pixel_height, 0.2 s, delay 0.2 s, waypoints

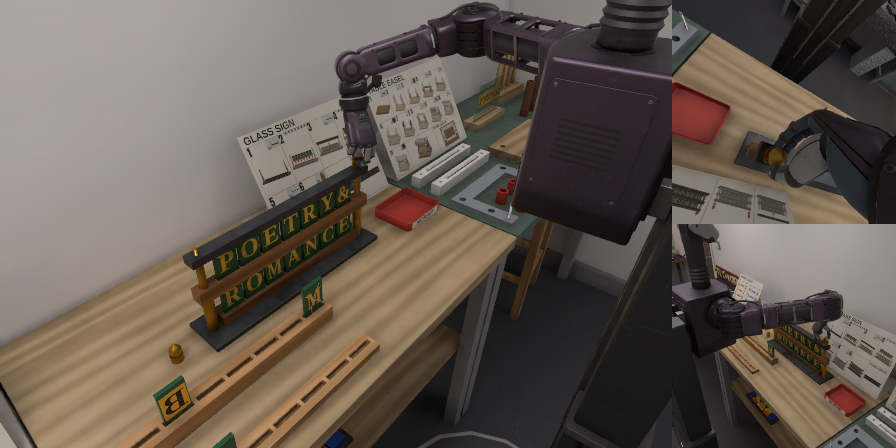R 46 490 969, -20 91 36, 46 41 -79, 20, tips 12 21 104, 20 53 105, 5 55 106, -8 34 53, -18 33 48. Base. Camera 729, -1 58 82, 100 1 0

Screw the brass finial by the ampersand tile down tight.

R357155237500599500485t504521494i499493498m499487495r500500497l500501497 B500500500
